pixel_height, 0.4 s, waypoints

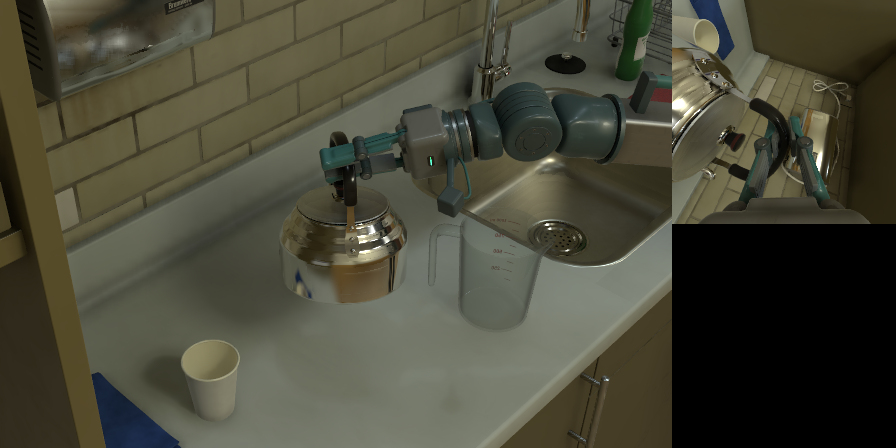R 3 622 956, -97 21 -8, -17 -93 -32, 12. Base. Camera 954, 0 60 80, 100 -1 0

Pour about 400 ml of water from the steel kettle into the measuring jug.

R429165345492509499488
